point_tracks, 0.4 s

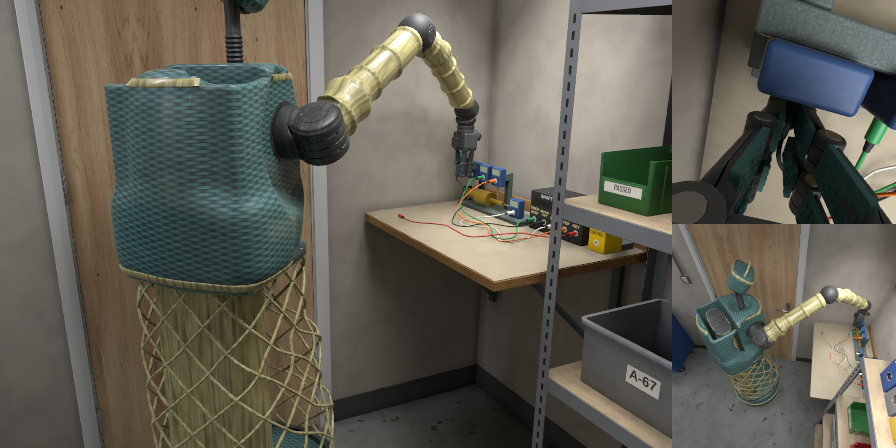R 476 -195 2200, 1 96 27, 38 24 -89, 10. Base. Camera 564, -2 -96 -28
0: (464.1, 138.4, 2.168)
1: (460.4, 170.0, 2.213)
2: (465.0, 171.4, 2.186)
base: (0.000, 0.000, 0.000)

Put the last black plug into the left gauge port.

0: (466.5, 137.8, 2.171)
1: (464.2, 169.5, 2.213)
2: (467.4, 170.4, 2.195)
